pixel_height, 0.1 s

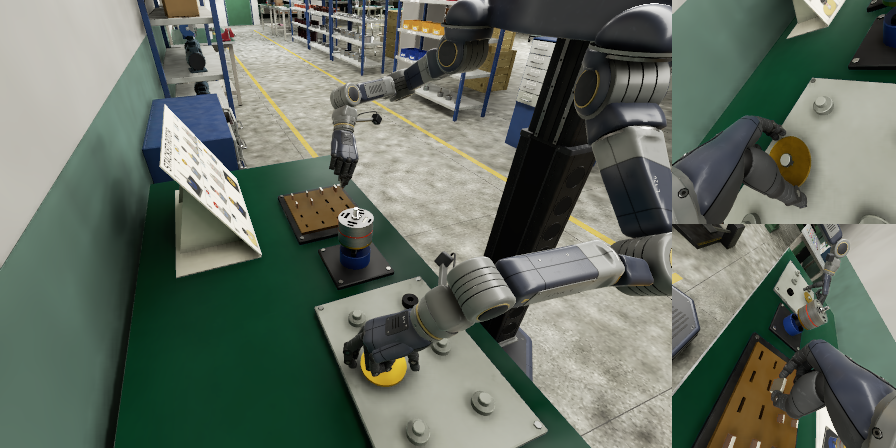R 14 474 895, -23 97 -5, 21 0 -98, 10, tips 15 28 124, 15 63 125, 6 44 68, -10 40 61, -21 39 55. L 78 542 353, 1 100 0, 99 -1 -14, 92, tips 15 6 125, 24 -100 126, 6 -100 125, -10 -40 66, -21 -39 60. Base. Camera 564, -1 58 82, 100 1 0

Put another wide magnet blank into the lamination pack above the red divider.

R342179117499516500490t500507499i501494499m500500498r500500498l500500499 L383360021500500500500t500500500i500500500m500500500r500500500l499500500 B500500500
